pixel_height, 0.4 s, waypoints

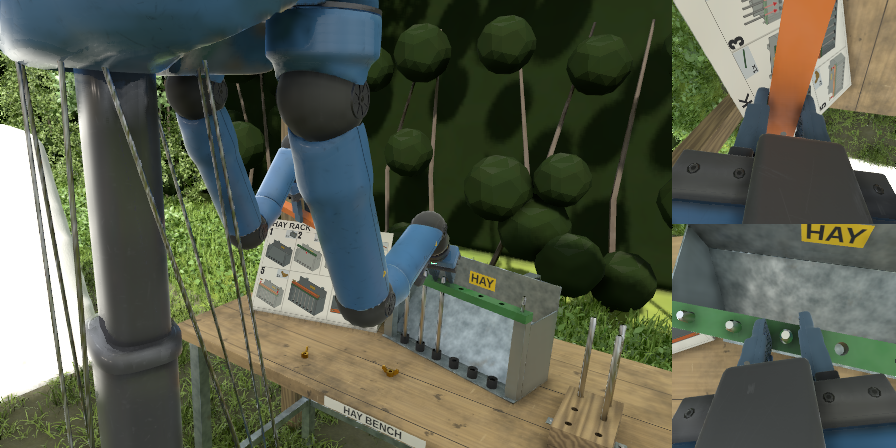R 287 448 1198, 34 72 61, 88 0 -48, 30. L -86 370 1470, 11 96 27, -74 25 -62, 30. Base. Camera 687, 1 26 97, 100 -3 0

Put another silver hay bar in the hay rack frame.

R446266264500501500500 L303214319500500500470 B500500500
